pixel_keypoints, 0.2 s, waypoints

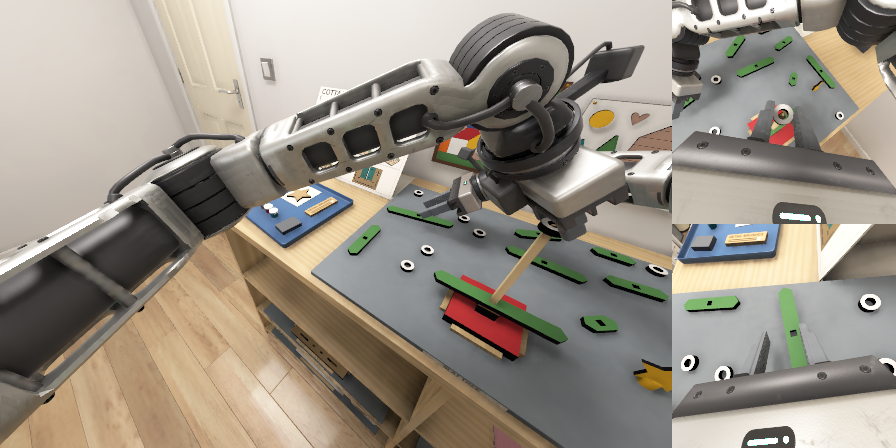R 241 -41 591, -65 32 69, 46 -56 69, 42. L 266 -5 269, 71 50 50, 10 63 -77, 27. Base. Head 1 39. Camera 400, 0 -77 -63

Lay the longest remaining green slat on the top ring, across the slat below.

R631442528582481526587464524 L692394499733507514706478486 B500500500 E500500
